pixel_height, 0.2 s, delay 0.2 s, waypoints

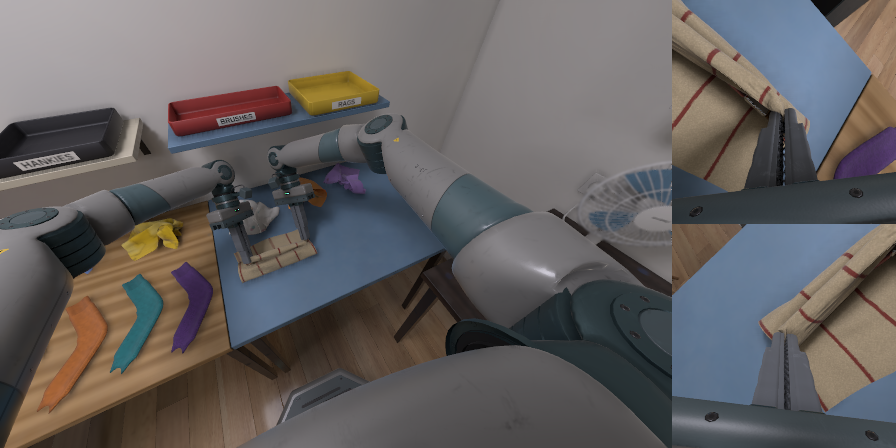R -103 599 462, 23 81 -53, -87 41 26, 2. L -269 592 367, 23 81 -55, -27 -48 -83, 3. Base. Head -23 49. Camera 650, 0 76 65, 100 0 0

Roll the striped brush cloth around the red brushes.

R304237034489500495498 L247259049490500496502
